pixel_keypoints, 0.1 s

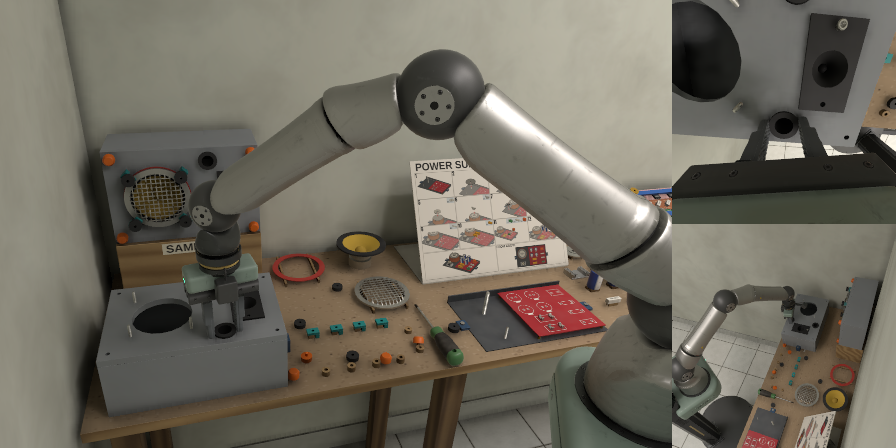R -188 172 839, -4 89 45, 90 -16 40, 37. Base. Camera 670, 4 -89 -45

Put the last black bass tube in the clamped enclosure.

R384560500368659496409644503 B500500500
